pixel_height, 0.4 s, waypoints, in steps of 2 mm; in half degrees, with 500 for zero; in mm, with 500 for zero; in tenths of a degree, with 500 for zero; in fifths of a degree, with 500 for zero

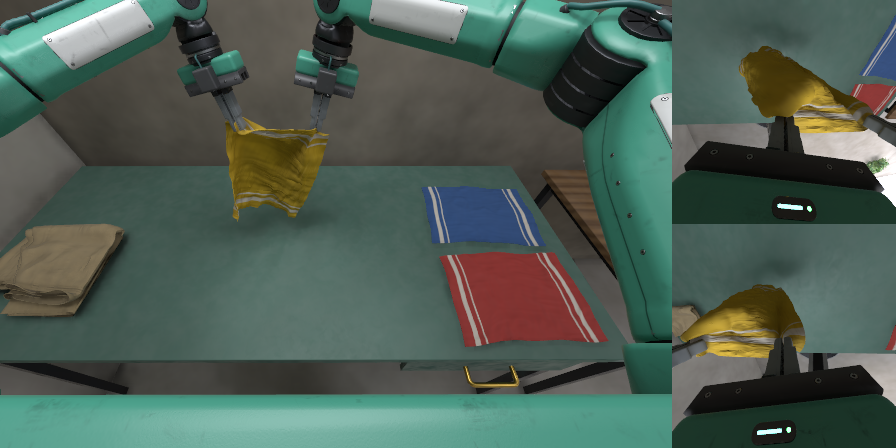R -41 299 523, -24 97 -9, 97 25 0, 2. L -206 300 524, 24 96 -16, 97 -24 -1, 3. Base. Head 0 50. Camera 1504, 0 77 64, 100 0 0

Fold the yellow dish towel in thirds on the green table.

R338120598496499499498 L262119597495501501501 B500500500 E500500
